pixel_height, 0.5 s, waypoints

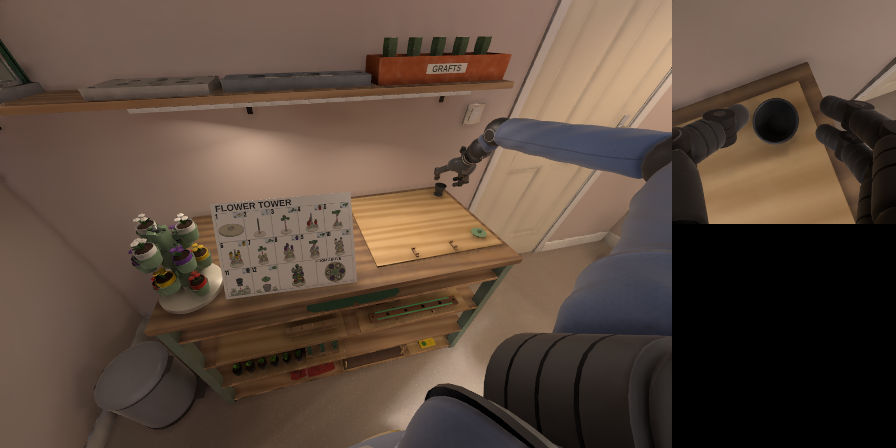R 533 546 1001, -2 81 59, 98 15 -16, 66, tips 0 -45 177, 15 44 178, -15 44 178. Base. Head -25 39. Camera 648, 0 64 77, 100 1 0

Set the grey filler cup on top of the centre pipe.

R442177103500503491501t500500500i500500500m500500500 B500500499 E501500
